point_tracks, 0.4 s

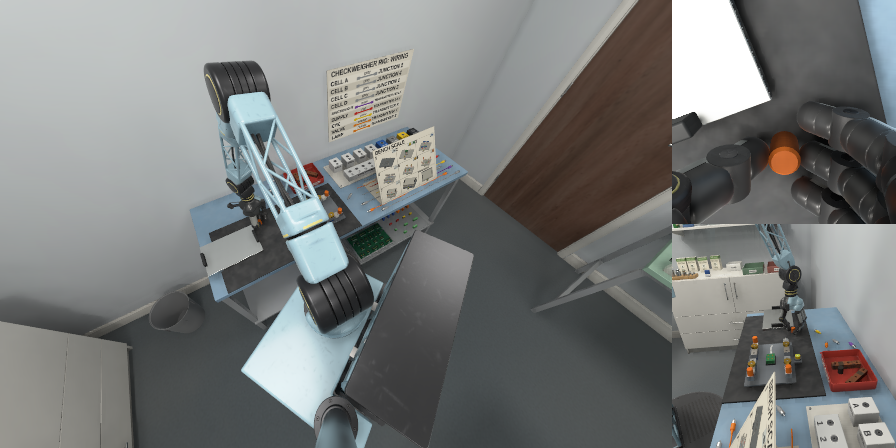R -395 -17 1149, 0 57 82, -13 -81 57, 20, tips 0 -22 176, 30 17 178, 0 21 179, -30 17 178. Base. Camera 969, 0 -57 -82
0: (250.8, 204.8, 1.050)
1: (257.6, 222.9, 1.138)
2: (258.1, 216.6, 1.160)
3: (0.000, -0.022, 0.176)
4: (0.030, 0.017, 0.178)
5: (0.000, 0.021, 0.179)
6: (-0.030, 0.017, 0.178)
base: (0.000, 0.000, 0.000)

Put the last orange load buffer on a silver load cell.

0: (250.0, 203.4, 1.042)
1: (257.2, 220.3, 1.134)
2: (257.4, 216.7, 1.147)
3: (0.000, -0.014, 0.173)
4: (0.030, 0.017, 0.177)
5: (0.000, 0.015, 0.176)
6: (-0.030, 0.017, 0.177)
